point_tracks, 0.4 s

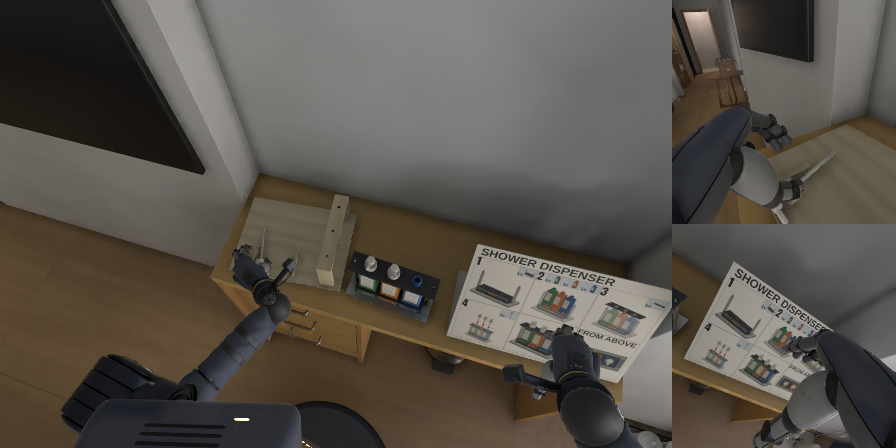R 382 256 805, 6 46 89, 42 -81 40, 96, tips 15 -12 123, 21 106 124, 4 106 125, -13 107 122, -28 104 102. L -218 88 1208, 4 -24 97, 87 48 8, 41, tips 15 -19 125, 23 -75 126, 7 -75 125, -10 -40 66, -22 -39 59. Base. Camera 1995, -6 -46 -89
0: (571.4, 349.4, 0.698)
1: (536.2, 393.5, 0.782)
2: (551.1, 333.8, 0.828)
3: (0.015, -0.012, 0.123)
4: (0.021, 0.106, 0.124)
5: (0.004, 0.106, 0.125)
6: (-0.013, 0.107, 0.122)
7: (-0.028, 0.104, 0.102)
10: (245.4, 269.7, 1.091)
11: (265.7, 260.2, 1.210)
12: (245.8, 249.6, 1.205)
13: (0.015, -0.019, 0.125)
14: (0.023, -0.075, 0.126)
15: (0.007, -0.075, 0.125)
16: (-0.010, -0.040, 0.066)
17: (-0.022, -0.039, 0.059)
base: (0.000, 0.000, 0.000)

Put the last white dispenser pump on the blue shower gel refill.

0: (571.1, 348.7, 0.698)
1: (535.9, 392.8, 0.782)
2: (550.9, 333.2, 0.828)
10: (261.2, 284.0, 1.090)
11: (268.9, 266.1, 1.210)
12: (246.7, 262.9, 1.192)
16: (-0.010, -0.041, 0.065)
17: (-0.022, -0.040, 0.059)
